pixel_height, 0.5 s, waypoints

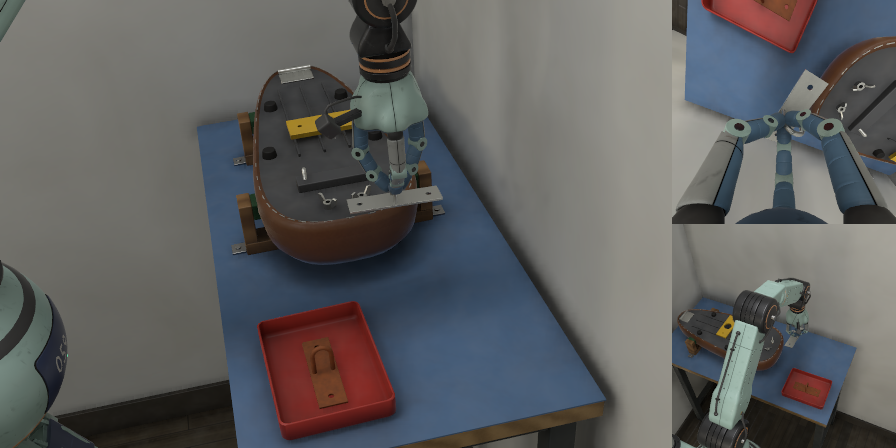R 19 567 900, 1 100 0, -12 0 99, 1, tips 0 -7 145, 9 4 146, -8 5 146. Base. Camera 767, -5 57 82, 100 10 0

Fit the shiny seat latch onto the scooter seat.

R341138197501493501499t500506497i489496494m511495494 B500500500
